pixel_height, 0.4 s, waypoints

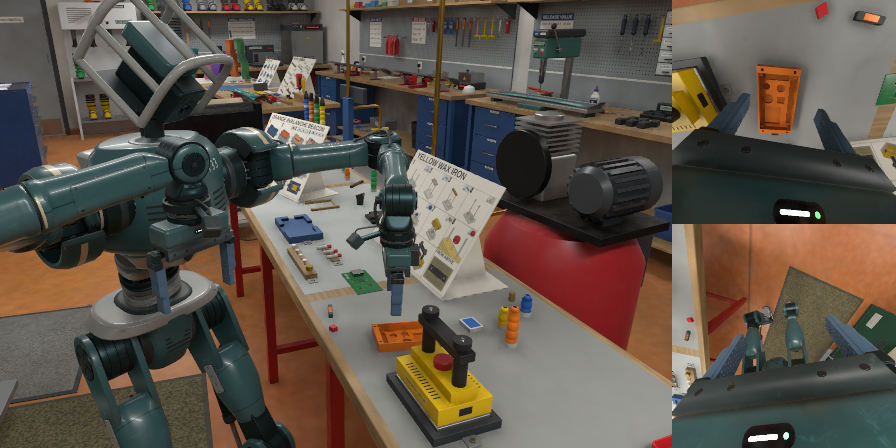R -221 391 738, 0 100 0, -65 0 -76, 110. L 113 525 954, -1 100 1, 2 -1 100, 90. Base. Camera 622, 0 36 93, 100 1 0

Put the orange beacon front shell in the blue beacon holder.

R197289232 L408319047499483499500 B500500500
